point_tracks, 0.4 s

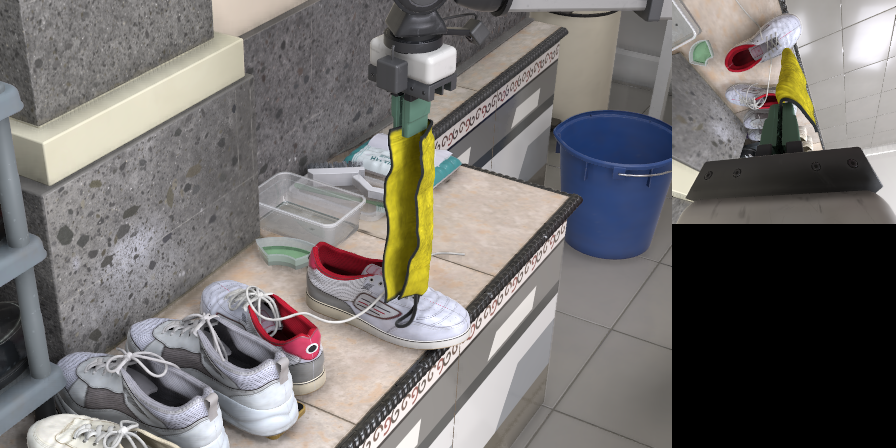R 91 -125 1370, 0 86 52, 73 35 -59, 3. Camera 1394, 0 -86 -52
0: (412.6, 28.3, 1.308)
1: (402.4, 118.3, 1.376)
2: (416.6, 123.8, 1.363)

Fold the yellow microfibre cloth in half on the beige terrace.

0: (435.2, -1.0, 1.376)
1: (424.8, 85.5, 1.446)
2: (437.6, 91.2, 1.431)
